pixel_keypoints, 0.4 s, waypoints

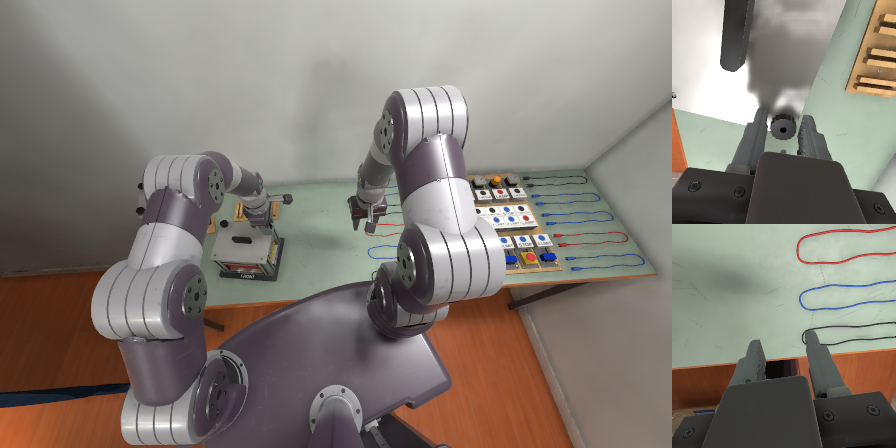R 86 0 787, -1 50 87, 99 -12 8, 44. L -225 7 851, 0 49 87, -2 -87 49, 34. Base. Camera 889, 0 -49 -87

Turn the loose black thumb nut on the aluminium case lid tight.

R531465500517500500537496499 L422472499425496492438508507 B500500500
